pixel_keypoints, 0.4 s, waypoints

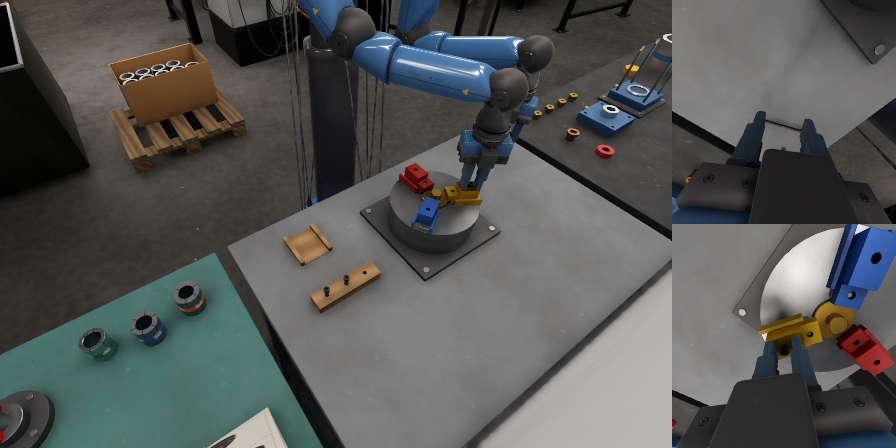R 306 -95 830, 1 65 76, -100 -6 6, 20. L 431 -222 965, 1 65 76, -89 -34 30, 46. Base. Camera 715, -1 -65 -76

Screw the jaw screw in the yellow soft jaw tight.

R649371500638429512628442487 L678311500
